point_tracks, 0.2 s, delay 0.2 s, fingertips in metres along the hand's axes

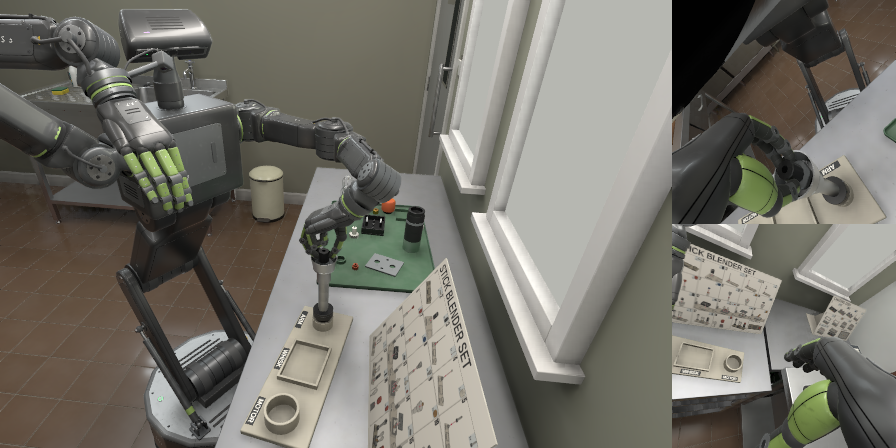R -273 -56 623, -3 86 51, 78 35 -53, 96, tips 15 -12 123, 21 106 124, 4 106 125, -13 107 122, -28 104 102. L -25 62 864, -4 86 51, 96 18 -22, 19, tips 15 -30 124, 24 -64 125, 6 -64 124, -10 -43 56, -22 -42 51. Base. Camera 721, 3 -86 -51
0: (145.7, 111.3, 0.561)
1: (142.8, 177.1, 0.653)
2: (182.8, 199.1, 0.592)
3 thumb: (0.015, -0.012, 0.123)
4 index: (0.021, 0.106, 0.124)
5 middle: (0.004, 0.106, 0.125)
6 ring: (-0.013, 0.107, 0.122)
7 little: (-0.028, 0.104, 0.102)
10: (325.1, 202.8, 0.802)
11: (332.1, 253.0, 0.859)
12: (315.2, 249.6, 0.868)
13 thumb: (0.015, -0.030, 0.124)
14 index: (0.024, -0.064, 0.125)
15 middle: (0.006, -0.064, 0.124)
16 ring: (-0.010, -0.043, 0.056)
17 little: (-0.022, -0.042, 0.051)
base: (0.000, 0.000, 0.000)

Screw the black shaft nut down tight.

0: (145.8, 111.4, 0.561)
1: (142.7, 177.3, 0.653)
2: (182.8, 199.3, 0.592)
10: (325.4, 203.2, 0.802)
11: (333.5, 253.4, 0.859)
12: (314.4, 249.6, 0.869)
13 thumb: (0.016, -0.028, 0.123)
14 index: (0.024, -0.068, 0.125)
15 middle: (0.006, -0.068, 0.124)
16 ring: (-0.010, -0.042, 0.058)
17 little: (-0.021, -0.041, 0.052)
